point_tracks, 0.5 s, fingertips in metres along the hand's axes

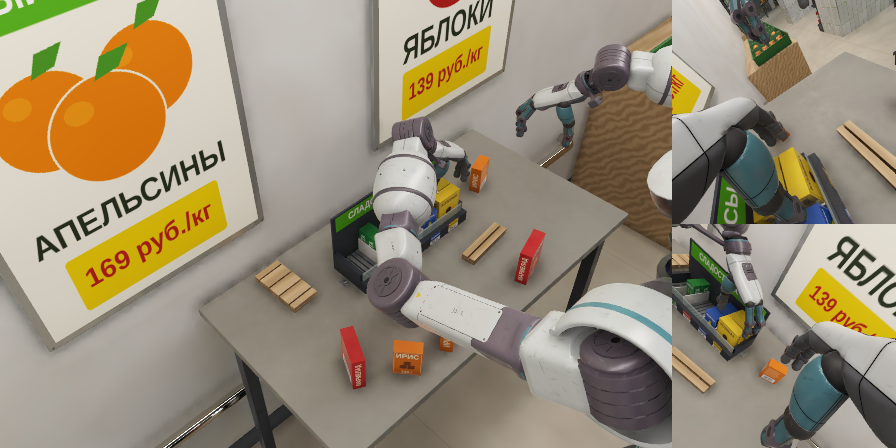R 547 -235 1709, 5 71 70, -85 -34 40, 97, tips 21 -1 153, 34 117 155, 9 117 155. L 302 -109 1775, 7 70 71, -75 51 -43, 98, tips 21 1 153, 34 -117 155, 9 -117 155. Base. Camera 1338, -5 -71 -70
0: (551.1, 95.2, 1.624)
1: (564.9, 140.2, 1.685)
2: (521.3, 127.5, 1.732)
3 thumb: (0.021, -0.001, 0.153)
4 index: (0.034, 0.117, 0.155)
5 middle: (0.009, 0.117, 0.155)
10: (447.9, 148.9, 1.689)
11: (430.6, 193.8, 1.749)
12: (459.6, 173.0, 1.800)
13 thumb: (0.021, 0.001, 0.153)
14 index: (0.034, -0.117, 0.155)
15 middle: (0.009, -0.117, 0.155)
base: (0.000, 0.000, 0.000)

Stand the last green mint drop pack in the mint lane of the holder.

0: (551.2, 95.1, 1.625)
1: (565.0, 140.1, 1.685)
2: (521.4, 127.5, 1.733)
3 thumb: (0.022, -0.001, 0.153)
4 index: (0.034, 0.118, 0.155)
10: (447.8, 139.5, 1.667)
11: (431.9, 184.3, 1.729)
12: (458.3, 165.4, 1.775)
13 thumb: (0.021, -0.005, 0.153)
14 index: (0.034, -0.110, 0.155)
15 middle: (0.009, -0.110, 0.155)
